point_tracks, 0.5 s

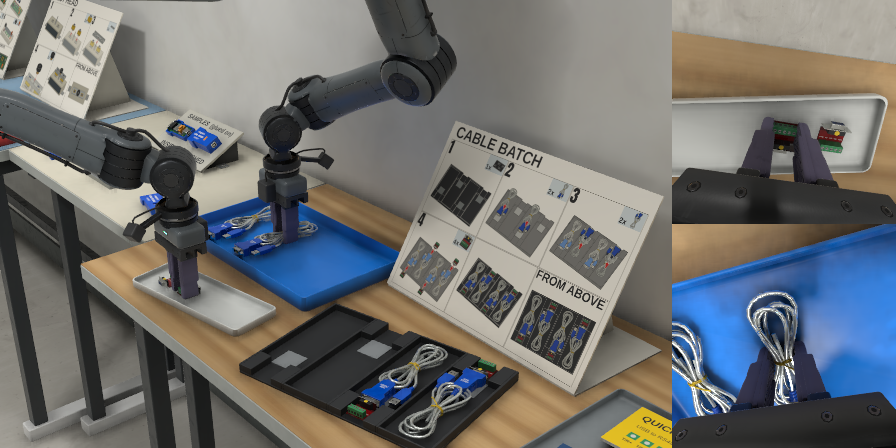R -95 17 1830, 2 91 42, 58 33 -75, 24. L -256 105 1641, 2 91 42, -58 -33 75, 25. Base. Camera 1645, -3 -91 -42
0: (281.5, 173.0, 1.780)
1: (278.2, 228.2, 1.846)
2: (290.9, 236.1, 1.813)
10: (177.3, 220.6, 1.591)
11: (177.7, 280.1, 1.658)
12: (189.9, 290.1, 1.625)
base: (0.000, 0.000, 0.000)

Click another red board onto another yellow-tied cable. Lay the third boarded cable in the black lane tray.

0: (280.7, 167.5, 1.775)
1: (280.9, 225.1, 1.833)
2: (286.7, 228.6, 1.818)
10: (176.9, 215.5, 1.588)
11: (180.7, 278.0, 1.646)
12: (186.2, 282.4, 1.631)
